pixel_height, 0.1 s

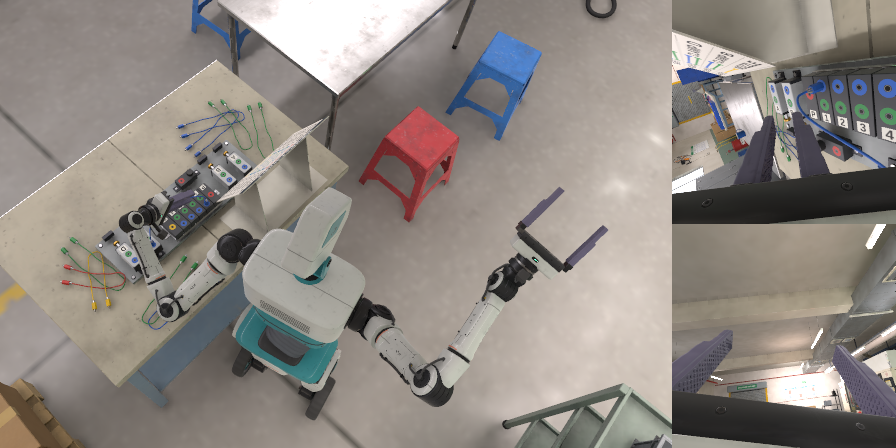R 701 1134 609, 57 -62 53, 78 23 -57, 128. L -337 1817 959, 56 51 66, -40 86 -32, 22. Base. Camera 1995, 9 90 43, 99 -10 0

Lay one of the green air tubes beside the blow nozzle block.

R579211861 L198183180490493487500 B500500500
